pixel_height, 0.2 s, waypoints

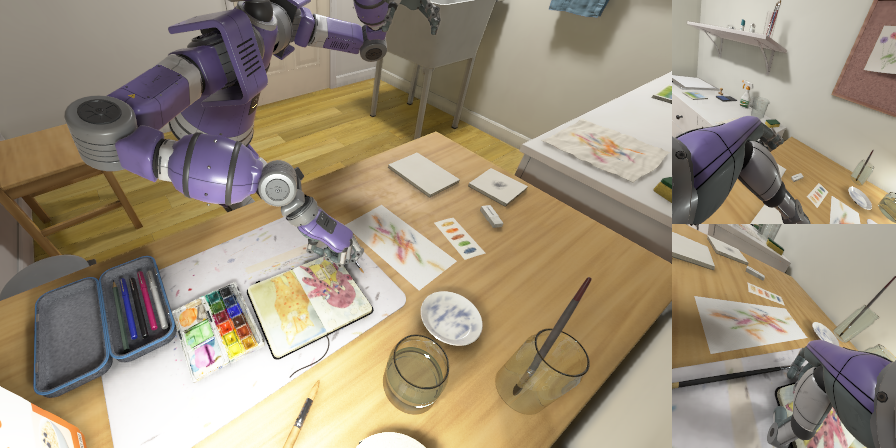R 2 560 461, -2 100 0, 96 2 -28, 28, tips 16 17 107, 16 77 108, 7 43 75, -10 40 66. L 182 210 905, -1 60 -80, -99 11 10, 96, tips 15 12 123, 21 -106 124, 4 -106 125, -13 -107 122. Camera 567, 1 70 71, 100 -1 0

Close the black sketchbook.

R332260001500500500499t500500500m500500500r500500500 L409024357
